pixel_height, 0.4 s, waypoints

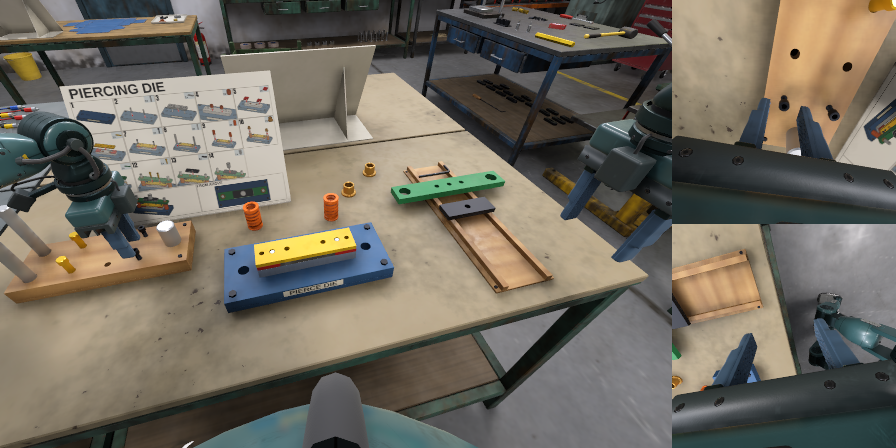R 331 268 276, 1 100 -1, 26 -1 -97, 68. L -378 405 382, 0 100 0, -25 0 97, 33. Base. Head 0 43. Camera 481, 0 68 73, 100 0 0

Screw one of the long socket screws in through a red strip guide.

R596229213 L132248060499500500500 B500500500
